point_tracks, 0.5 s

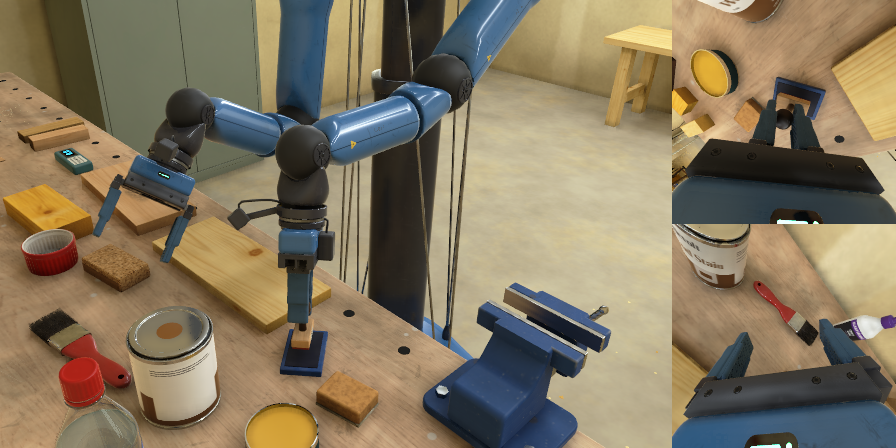R -305 27 937, -33 92 -22, -85 -39 -35, 94. L -51 123 885, -3 98 19, 9 -19 98, 23. Camera 633, 0 -86 -50
0: (163.8, 169.4, 0.963)
1: (168.4, 255.3, 0.957)
2: (95.2, 226.5, 0.917)
10: (300.6, 226.5, 0.862)
11: (301.0, 304.4, 0.906)
12: (296.5, 314.4, 0.864)

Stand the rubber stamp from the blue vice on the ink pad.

0: (163.7, 168.7, 0.963)
1: (168.3, 254.6, 0.957)
2: (95.1, 225.7, 0.917)
10: (300.7, 227.4, 0.863)
11: (300.5, 306.3, 0.902)
12: (297.1, 314.0, 0.869)
